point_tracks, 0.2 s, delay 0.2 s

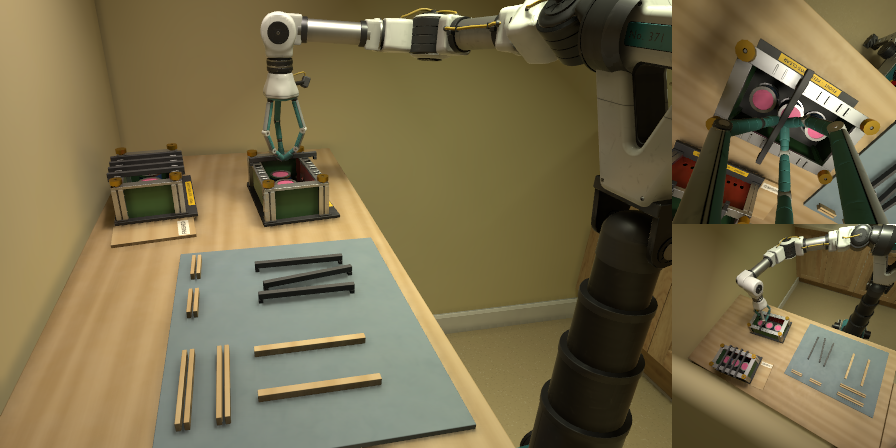R -130 -167 1249, -1 89 45, 30 43 -85, 3, tips 0 -14 199, 5 3 197, -3 3 198. Base. Camera 521, 1 -90 -44
0: (280.4, 106.9, 1.195)
1: (281.2, 153.9, 1.259)
2: (283.2, 156.9, 1.239)
3: (0.000, -0.014, 0.199)
4: (0.005, 0.003, 0.197)
5: (-0.003, 0.003, 0.198)
base: (0.000, 0.000, 0.000)

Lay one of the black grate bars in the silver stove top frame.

0: (278.9, 109.2, 1.192)
1: (279.9, 154.0, 1.268)
2: (283.4, 160.4, 1.230)
3: (0.000, 0.012, 0.189)
4: (-0.013, -0.015, 0.186)
5: (0.016, -0.020, 0.185)
